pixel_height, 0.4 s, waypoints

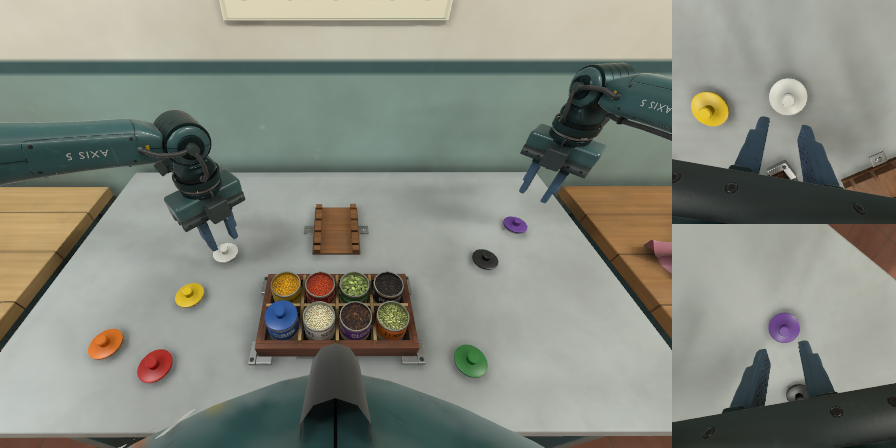R 405 396 477, 0 100 0, 71 0 -70, 32. L -215 430 381, 0 100 -1, 71 0 71, 32. Base. Head 0 46. Camera 501, 0 72 70, 100 0 0

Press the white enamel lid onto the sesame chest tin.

R535190104 L218235057501500500500
